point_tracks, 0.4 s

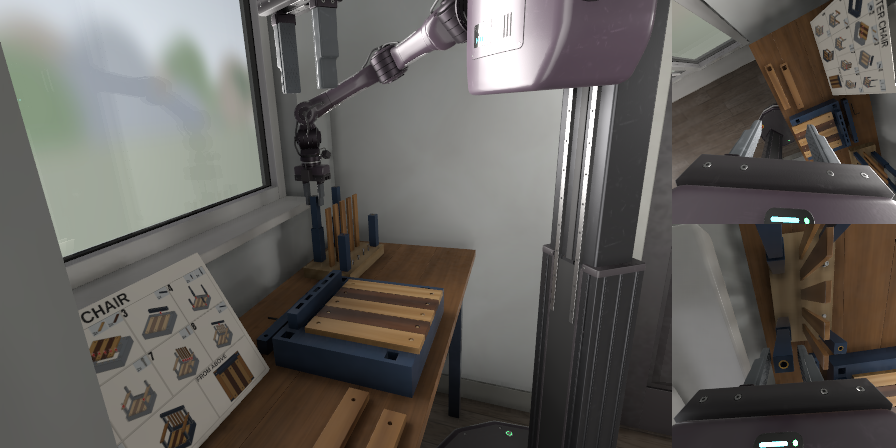R -70 -74 1312, 7 96 29, 88 7 -47, 38. L -31 -159 435, 7 95 29, -59 -19 79, 63. Base. Camera 546, -7 -96 -29
0: (310.6, 164.6, 1.278)
1: (306.6, 200.2, 1.326)
2: (321.3, 201.0, 1.298)
10: (295.9, -46.8, 0.400)
11: (288.1, 82.1, 0.467)
12: (328.5, 75.1, 0.402)
base: (0.000, 0.000, 0.000)

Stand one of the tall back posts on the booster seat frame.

0: (310.7, 164.9, 1.278)
1: (311.4, 200.8, 1.318)
2: (316.5, 201.1, 1.308)
10: (295.7, -46.8, 0.400)
11: (287.9, 82.1, 0.467)
12: (328.3, 75.2, 0.402)
